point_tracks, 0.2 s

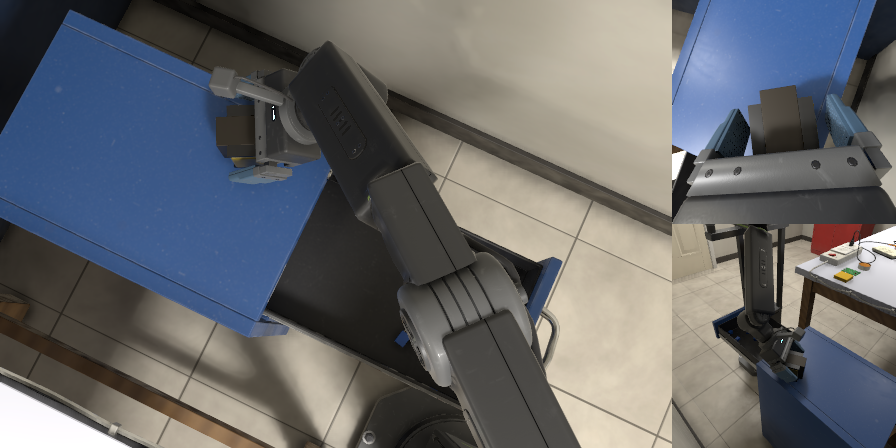R -108 -108 885, -69 13 71, -4 -99 14, 94. Camera 1523, -1 -14 -99
0: (311.8, 109.2, 0.800)
1: (246.3, 179.6, 0.877)
2: (244.2, 87.8, 0.893)

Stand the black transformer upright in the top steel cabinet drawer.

0: (311.6, 110.0, 0.801)
1: (245.9, 163.9, 0.881)
2: (244.5, 104.4, 0.891)
